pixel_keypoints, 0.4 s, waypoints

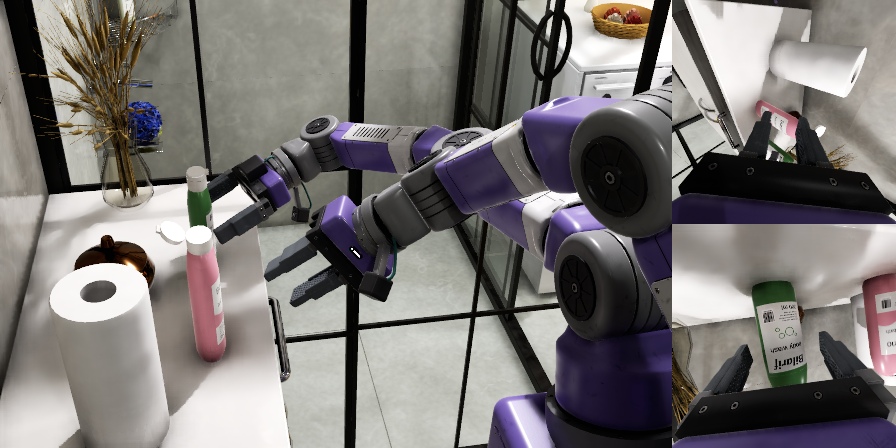R -198 -11 1266, -81 54 -20, 50 49 -71, 94. L -56 67 945, -76 47 46, -63 -69 -35, 35. Camera 791, 0 -83 -56

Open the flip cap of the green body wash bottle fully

R420437492349483479365515505 L529514500
